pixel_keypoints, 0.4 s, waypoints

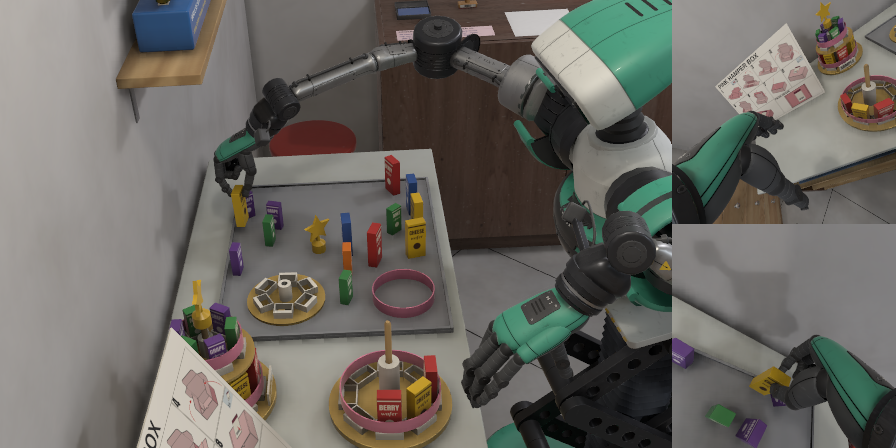R -197 -69 1712, 6 82 57, -99 -3 14, 5, tips 19 32 125, 19 61 125, 6 44 74, -10 40 66, -21 39 60. L 220 185 1029, 6 82 57, 99 -13 8, 96, tips 15 12 123, 21 -106 124, 4 -106 125, -13 -107 122, -28 -104 102. Base. Camera 1009, -6 -82 -57

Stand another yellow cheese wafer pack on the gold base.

R403357437416440440406440438t501506498i500495499m500500500r500500500l500500500 L687612500 B500500500
